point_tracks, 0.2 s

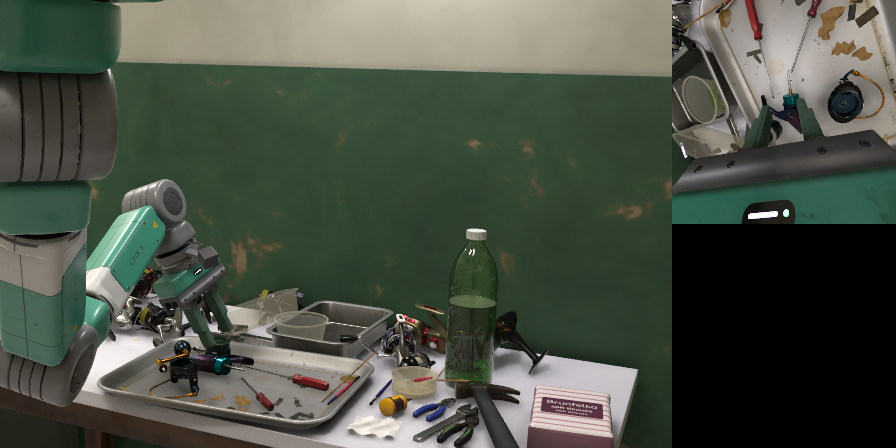R -191 172 1360, 39 89 25, -50 43 -75, 36. Camera 1236, 3 -98 -17
0: (182.6, 265.2, 1.330)
1: (225.7, 321.9, 1.381)
2: (204.5, 340.3, 1.340)

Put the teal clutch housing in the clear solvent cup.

0: (177.5, 269.7, 1.327)
1: (222.1, 326.9, 1.374)
2: (198.6, 345.3, 1.335)
